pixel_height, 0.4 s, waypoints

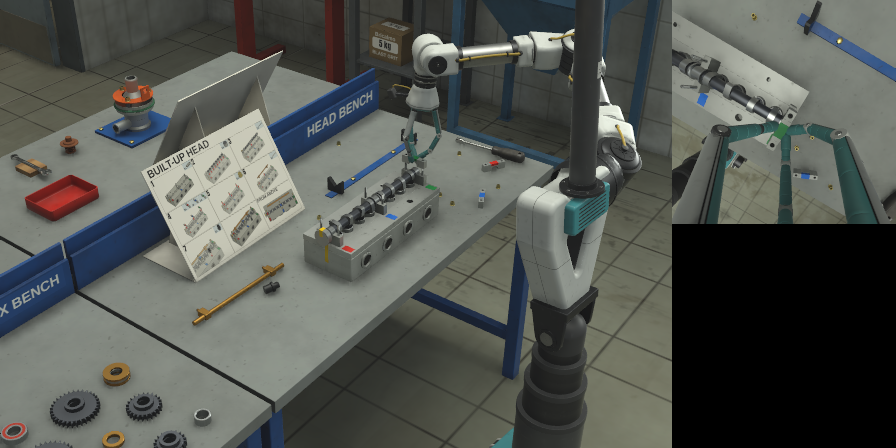R 192 1231 2217, -10 99 -8, 62 12 78, 9, tips 0 -15 199, 5 7 197, -5 7 197. Base. Camera 1388, -1 54 84, 100 2 0

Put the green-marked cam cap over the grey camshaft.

R414163136500500500491t500513496i493491496m508492496 B500500500
